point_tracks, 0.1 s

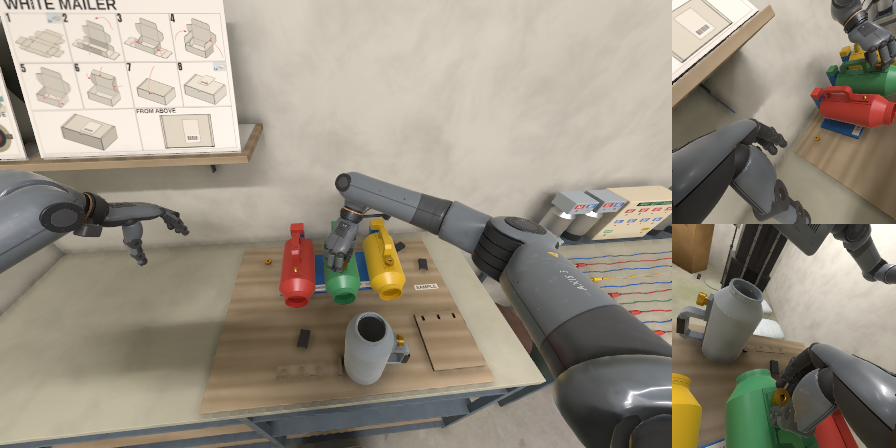R 20 117 670, 0 76 65, -59 53 -61, 23, tips 17 24 123, 25 64 124, 6 63 124, -13 41 66. L -405 45 534, -1 75 66, -35 62 -70, 87, tips 17 5 123, 28 -98 125, 6 -99 125, -17 -99 121. Base. Head -5 41. Camera 723, 0 -75 -66
0: (342.6, 233.1, 0.591)
1: (345.9, 258.4, 0.683)
2: (337.6, 267.7, 0.657)
3: (0.017, 0.024, 0.123)
4: (0.025, 0.064, 0.124)
5: (0.006, 0.063, 0.124)
6: (-0.013, 0.041, 0.066)
10: (131.2, 200.3, 0.454)
11: (139.5, 259.1, 0.496)
12: (180.2, 227.7, 0.571)
13: (0.017, 0.005, 0.123)
14: (0.028, -0.098, 0.125)
15: (0.006, -0.099, 0.125)
16: (-0.017, -0.099, 0.121)
base: (0.000, 0.000, 0.000)
head: (-0.086, 0.721)

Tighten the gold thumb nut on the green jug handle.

0: (343.3, 233.2, 0.591)
1: (345.3, 261.7, 0.674)
2: (339.5, 264.5, 0.666)
3: (0.021, 0.060, 0.109)
4: (0.024, 0.050, 0.119)
5: (0.006, 0.048, 0.117)
6: (-0.013, 0.041, 0.064)
10: (131.5, 200.1, 0.453)
11: (139.8, 259.0, 0.495)
12: (180.5, 227.5, 0.571)
13: (0.017, 0.006, 0.124)
14: (0.028, -0.099, 0.125)
15: (0.006, -0.098, 0.125)
head: (-0.085, 0.721)
